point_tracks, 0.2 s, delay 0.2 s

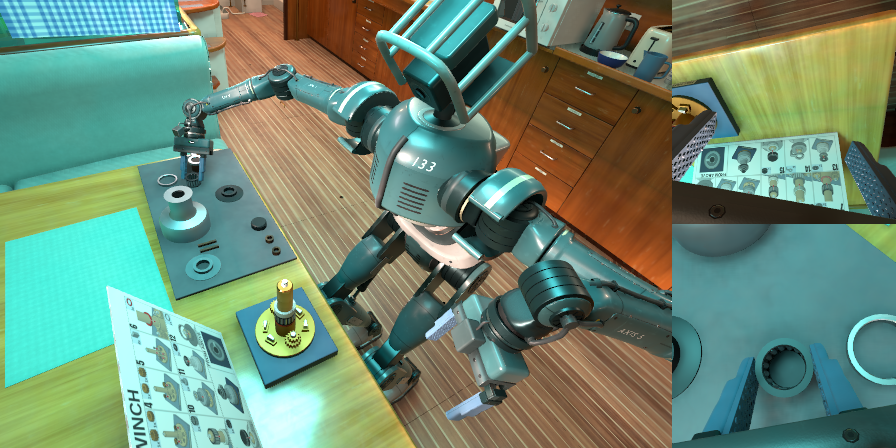R -463 -154 1183, -10 99 14, -99 -9 -5, 44. L 163 220 548, -42 67 61, 6 69 -72, 110. Base. Camera 772, 9 -73 -68
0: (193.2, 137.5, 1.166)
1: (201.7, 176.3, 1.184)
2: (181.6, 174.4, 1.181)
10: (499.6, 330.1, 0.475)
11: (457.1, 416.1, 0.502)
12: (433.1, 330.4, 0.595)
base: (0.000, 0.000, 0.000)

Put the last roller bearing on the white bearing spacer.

0: (197.7, 135.7, 1.102)
1: (205.1, 176.5, 1.119)
2: (187.1, 174.9, 1.117)
10: (499.8, 330.1, 0.475)
11: (457.2, 416.1, 0.502)
12: (433.2, 330.4, 0.595)
